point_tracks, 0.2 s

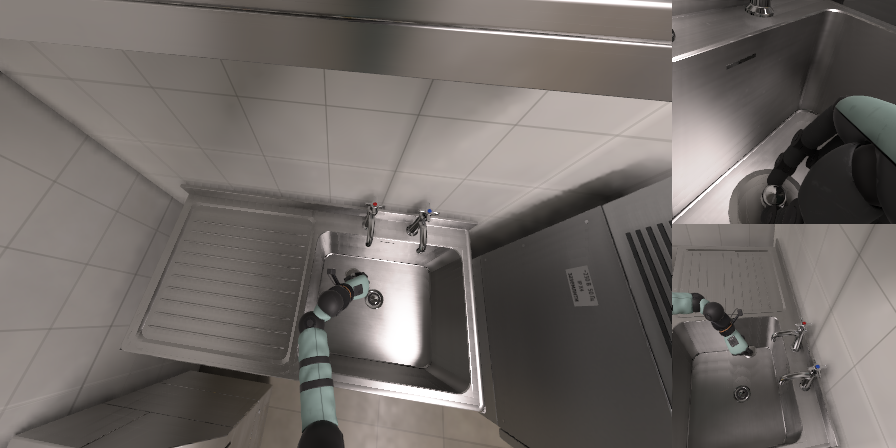R 70 205 870, -11 2 99, 98 -15 12, 6, tips 15 31 124, 22 60 125, 5 45 62, -12 43 55, -28 40 51. Base. Camera 1135, 0 -38 -92
0: (359.9, 283.3, 0.751)
1: (349.7, 276.2, 0.869)
2: (356.2, 275.1, 0.872)
3: (0.015, 0.031, 0.124)
4: (0.022, 0.060, 0.125)
5: (0.005, 0.045, 0.062)
6: (-0.012, 0.043, 0.055)
7: (-0.028, 0.040, 0.051)
base: (0.000, 0.000, 0.000)

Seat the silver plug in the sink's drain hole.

0: (367.8, 291.1, 0.771)
1: (359.0, 282.4, 0.891)
2: (364.0, 282.2, 0.892)
3: (0.019, 0.053, 0.116)
4: (0.020, 0.039, 0.116)
6: (-0.012, 0.042, 0.056)
7: (-0.027, 0.040, 0.051)
